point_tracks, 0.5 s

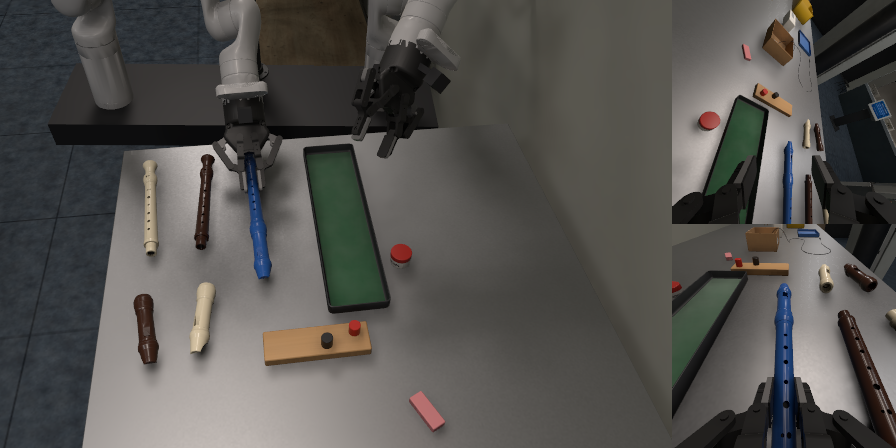R -156 -84 1101, 13 99 -8, -98 12 -14, 19. L 60 -136 925, -39 92 -9, -68 -35 -65, 55. Camera 1649, 3 -66 -75
0: (243.5, 114.6, 1.111)
1: (261.6, 176.4, 1.104)
2: (240.3, 178.7, 1.098)
10: (402.5, 66.8, 0.936)
11: (357.8, 124.5, 0.900)
12: (388.6, 146.1, 0.949)

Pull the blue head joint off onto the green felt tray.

0: (240.8, 101.3, 1.086)
1: (256.0, 164.8, 1.079)
2: (244.9, 166.4, 1.078)
10: (399.9, 67.9, 0.936)
11: (355.1, 125.6, 0.900)
12: (386.0, 147.2, 0.949)
